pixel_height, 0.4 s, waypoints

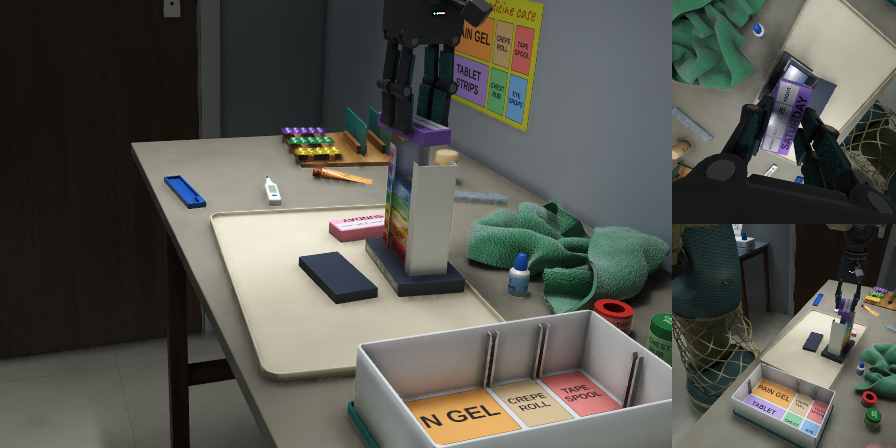R 104 215 929, -1 100 0, -87 0 -49, 39. Camera 419, 2 36 93, 100 -5 0

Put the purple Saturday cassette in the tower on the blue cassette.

R426119199500530499497
